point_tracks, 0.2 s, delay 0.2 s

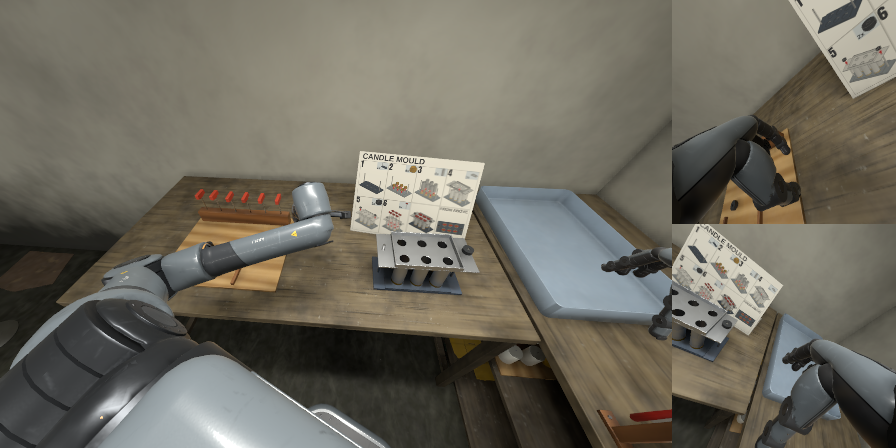R 504 120 375, 1 72 70, 32 -66 68, 96, tips 17 -13 122, 29 106 123, 6 107 125, -18 107 121. L -92 21 688, -18 73 66, 19 68 -71, 25, tips 17 -18 123, 26 -75 125, 6 -44 75, -13 -40 66. Base. Head 27 45. Camera 646, 0 -71 -70
0: (721.8, 249.2, 0.291)
1: (659.1, 328.9, 0.336)
2: (617.4, 267.3, 0.414)
3: (0.017, -0.013, 0.122)
4: (0.029, 0.106, 0.123)
5: (0.006, 0.107, 0.125)
6: (-0.018, 0.107, 0.121)
10: (309.2, 198.4, 0.609)
11: (305.7, 235.0, 0.672)
12: (304.3, 224.7, 0.704)
13: (0.017, -0.018, 0.123)
14: (0.026, -0.075, 0.125)
15: (0.006, -0.044, 0.075)
16: (-0.013, -0.040, 0.066)
base: (0.000, 0.000, 0.000)
head: (0.473, 0.779)

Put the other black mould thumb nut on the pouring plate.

0: (721.9, 249.0, 0.291)
1: (659.3, 328.8, 0.335)
2: (617.6, 267.2, 0.414)
4: (0.029, 0.106, 0.124)
10: (276.8, 199.3, 0.636)
11: (275.5, 234.8, 0.697)
12: (272.9, 225.1, 0.726)
16: (-0.013, -0.040, 0.067)
